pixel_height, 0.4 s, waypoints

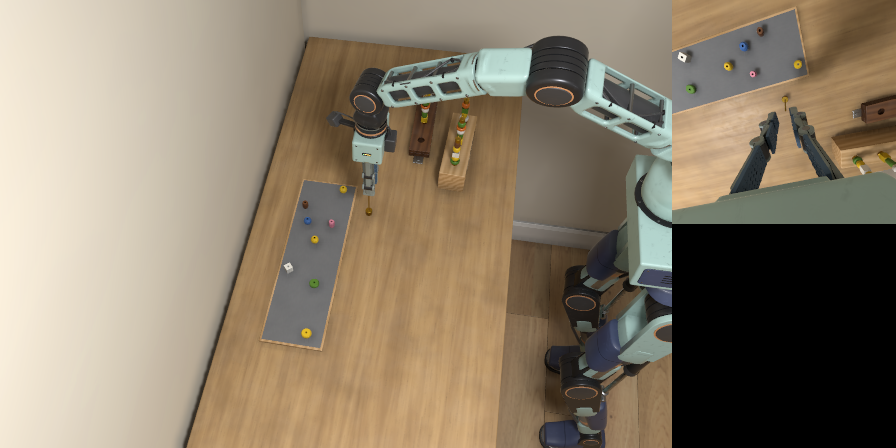R 28 1342 1021, 0 100 0, 20 0 98, 22. Base. Camera 1468, -3 83 56, 100 3 0

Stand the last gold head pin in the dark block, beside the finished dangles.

R369194071500500500500
